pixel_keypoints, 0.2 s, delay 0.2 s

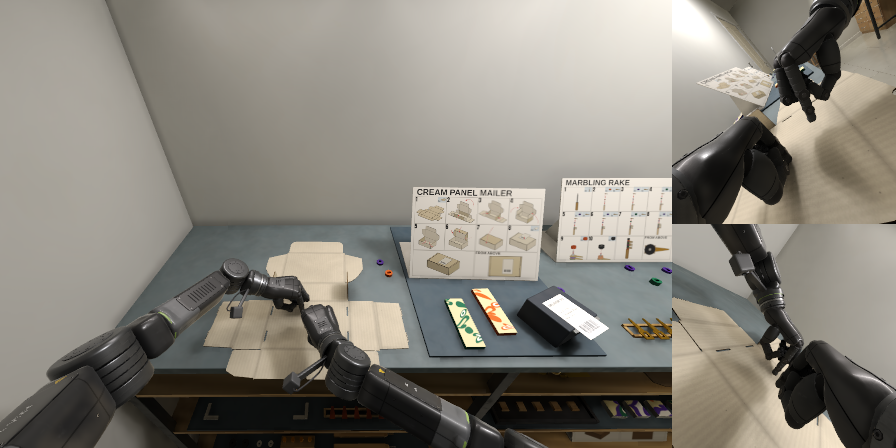R -72 270 677, -21 44 87, -37 -86 34, 0, tips 21 44 80, 17 48 125, 6 43 74, -10 40 66, -22 39 60. L -104 252 752, 34 74 57, -93 35 11, 0, tips 21 -44 80, 17 -51 125, 6 -44 74, -10 -40 66, -22 -39 60. Base. Head 0 35. Camera 651, 0 -82 -57

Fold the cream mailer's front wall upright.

R488689416476680440474669434t500500500i500500500m500500500r500500500l500500500 L446596508461633507467631507t500500500i501504498m500500500r500500500l500500500 B500500500
